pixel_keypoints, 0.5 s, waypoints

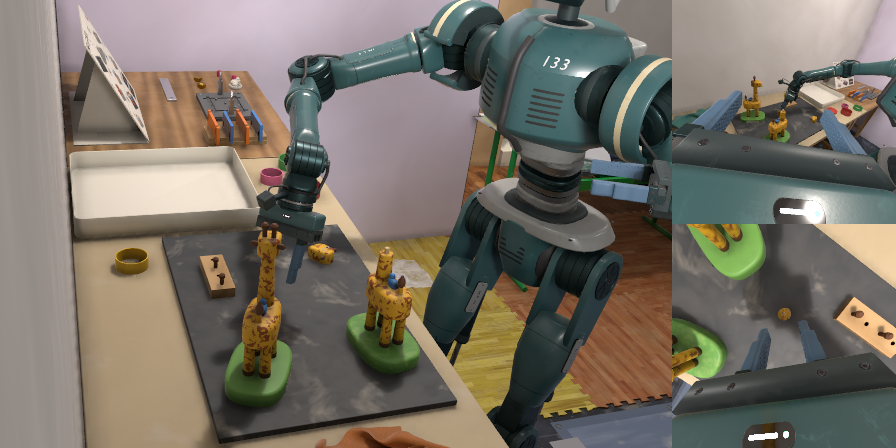R -102 87 1426, -23 96 16, -90 -28 32, 40. L 383 -68 1155, -95 -15 25, 29 -30 91, 110. Base. Camera 845, 9 -88 -46

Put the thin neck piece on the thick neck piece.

R450520503448623503419607503 L847446500 B500500500
